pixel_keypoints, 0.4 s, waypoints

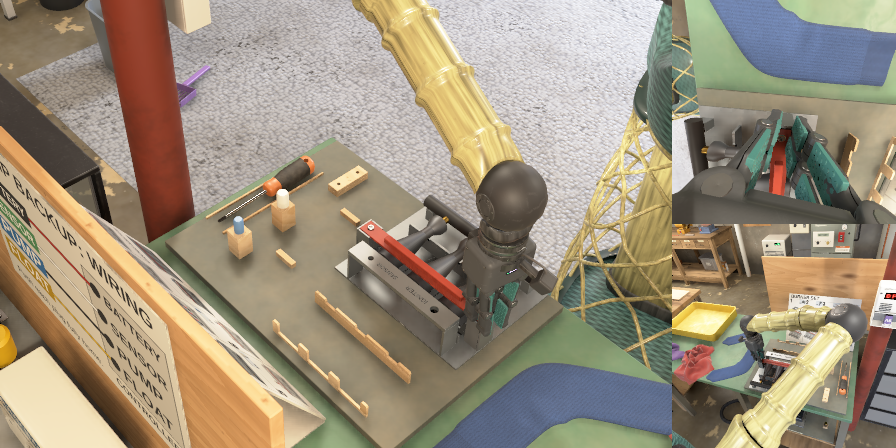R 213 124 1290, -1 69 73, -86 36 -35, 17. Camera 1108, 1 -70 -72

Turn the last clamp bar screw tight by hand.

R664541503652610508650640499
